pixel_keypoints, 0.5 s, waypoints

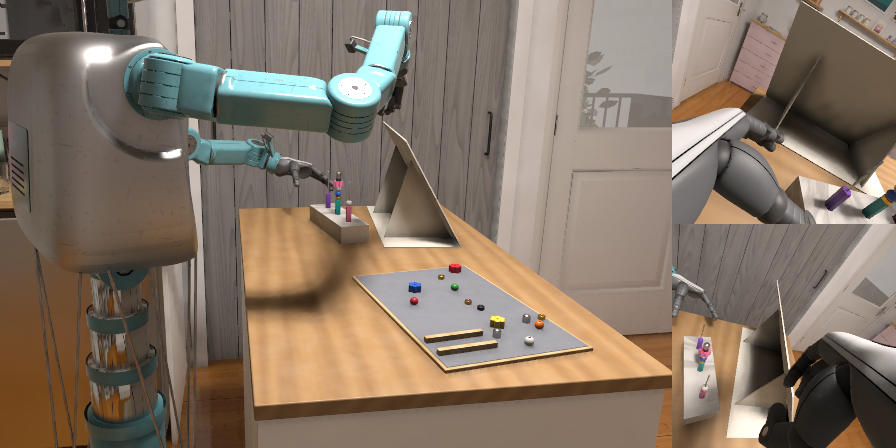R 110 -242 1410, -18 92 34, 41 -24 88, 13, tips 18 27 106, 17 67 108, 7 44 74. L -63 -115 1792, 47 58 -67, -82 2 -57, 96, tips 15 12 123, 21 -106 124, 4 -106 125. Base. Camera 463, 2 -96 -27

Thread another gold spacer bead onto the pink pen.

R620270379603360380609359386t500499501i500500500m499500500 L460407500t500500500 B500500500
